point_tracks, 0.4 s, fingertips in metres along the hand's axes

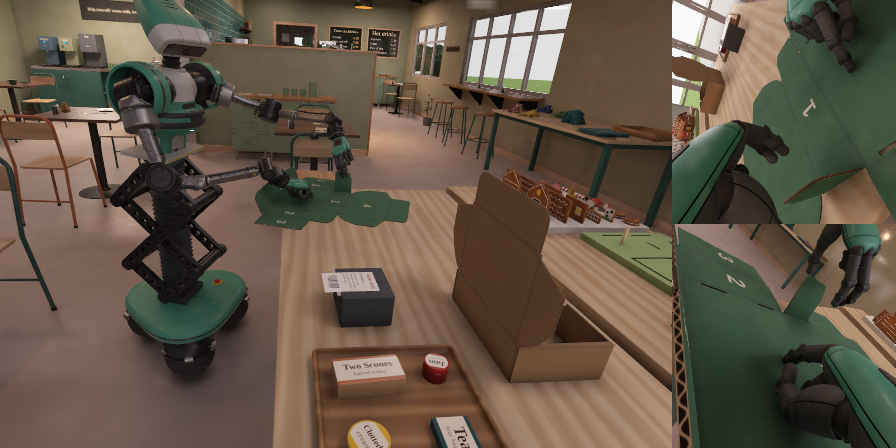R -136 -76 1497, 15 83 54, 77 -44 46, 0, tips 33 78 94, 29 110 122, 5 40 64, -10 38 58, -22 37 55. L 36 -214 1598, 36 87 34, 9 -39 92, 78, tips 15 0 124, 24 -93 125, 6 -93 125, -10 -40 66, -21 -39 60. Base. Camera 1315, 5 -92 -39
0: (292.9, 174.9, 1.432)
1: (297.3, 204.1, 1.492)
2: (301.5, 201.9, 1.501)
3 thumb: (0.033, 0.078, 0.094)
4 index: (0.029, 0.110, 0.122)
5 middle: (0.005, 0.040, 0.064)
6 ring: (-0.010, 0.038, 0.058)
7 little: (-0.022, 0.037, 0.055)
10: (333.2, 143.0, 1.558)
11: (344.6, 167.5, 1.643)
12: (342.9, 174.0, 1.553)
13 thumb: (0.015, 0.000, 0.124)
14 index: (0.024, -0.093, 0.125)
15 middle: (0.006, -0.093, 0.125)
16 ring: (-0.010, -0.040, 0.066)
17 little: (-0.021, -0.039, 0.060)
base: (0.000, 0.000, 0.000)

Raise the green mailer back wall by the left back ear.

0: (293.4, 177.9, 1.439)
1: (296.3, 207.4, 1.496)
2: (300.6, 205.4, 1.506)
4 index: (0.028, 0.093, 0.127)
5 middle: (0.005, 0.040, 0.063)
7 little: (-0.021, 0.037, 0.055)
10: (333.1, 148.5, 1.566)
11: (344.3, 173.0, 1.644)
12: (342.9, 178.8, 1.568)
13 thumb: (0.015, -0.008, 0.124)
14 index: (0.024, -0.085, 0.125)
15 middle: (0.006, -0.085, 0.125)
17 little: (-0.021, -0.038, 0.059)
